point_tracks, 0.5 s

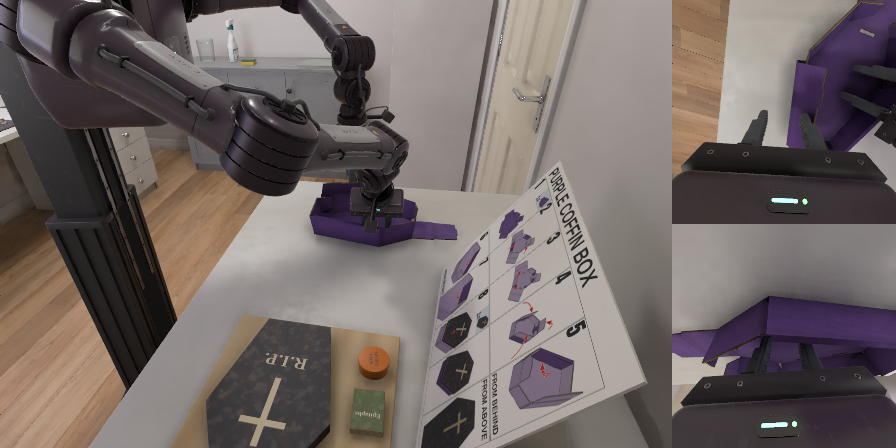R 96 1 932, 8 49 87, -99 -5 12, 38. L 40 -125 996, 2 84 54, 5 53 -84, 46. Base. Camera 1320, -2 -84 -54
0: (375.9, 195.6, 0.828)
1: (387.9, 224.1, 0.928)
2: (363.2, 222.9, 0.935)
10: (351.0, 127.4, 0.932)
11: (352.1, 179.3, 0.968)
12: (349.9, 168.1, 1.024)
base: (0.000, 0.000, 0.000)

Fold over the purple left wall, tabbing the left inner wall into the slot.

0: (375.1, 198.9, 0.832)
1: (387.3, 227.2, 0.932)
2: (362.7, 226.2, 0.940)
10: (352.1, 139.3, 0.932)
11: (353.9, 191.8, 0.950)
12: (351.5, 183.4, 1.010)
